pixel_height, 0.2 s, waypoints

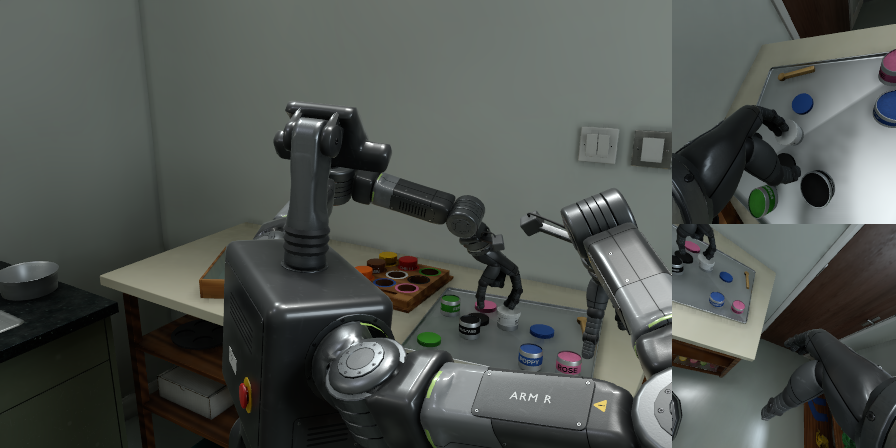R 383 415 783, 0 100 0, 75 0 66, 96, tips 15 -12 123, 21 106 124, 4 106 125, -13 107 122, -28 104 102. L 349 576 1250, -12 99 -4, -94 -13 -33, 59, tips 15 -10 124, 24 -83 125, 7 -83 125, -10 -41 66, -21 -39 59. Base. Camera 646, 0 29 96, 100 1 0

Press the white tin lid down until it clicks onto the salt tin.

R607335231 L494307059500500500501t500501500i500500500m500499500r500500499l499500500 B500500500
